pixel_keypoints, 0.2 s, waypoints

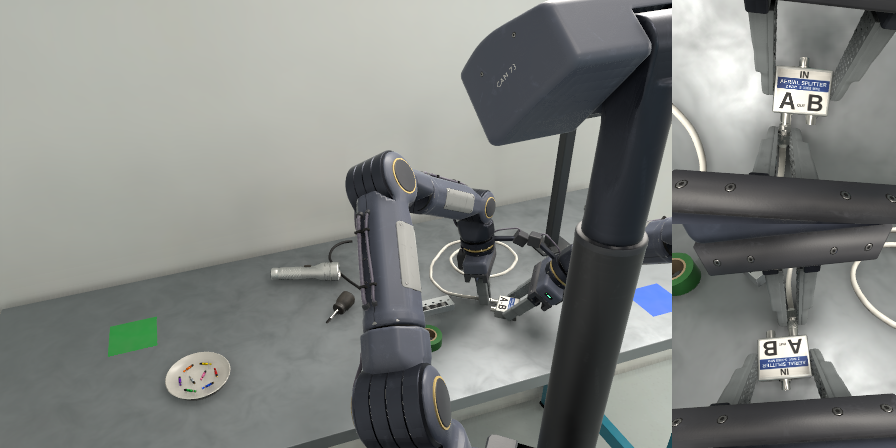R 373 172 1213, -55 56 62, 39 -48 78, 54. L 324 158 1246, 22 88 43, -39 48 -79, 12. Camera 802, -6 -86 -50

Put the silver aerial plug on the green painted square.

R719578500672634503677607497 L639536500643610505645602498
